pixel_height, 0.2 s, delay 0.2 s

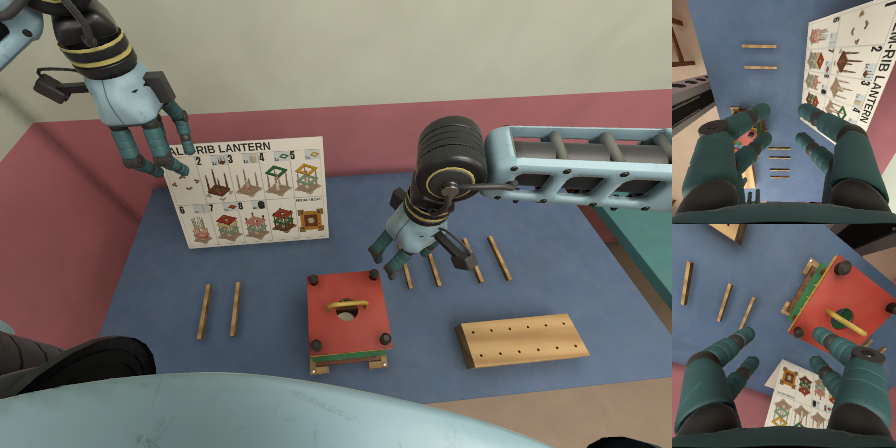R 116 419 212, -1 100 1, -82 -1 -58, 59, tips 19 -38 131, 19 38 131, -19 38 131, -19 -37 131. L -248 285 306, 0 100 0, -9 0 100, 28, tips 19 22 131, 19 -22 131, -19 -22 131, -19 21 131. Base. Camera 719, 0 84 55, 100 0 0

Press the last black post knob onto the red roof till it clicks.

R465248327499500499500t500500500i500500500m500500500r500500500 L172157434500500500501t500500500i500499500m500500500r500499500 B500500500
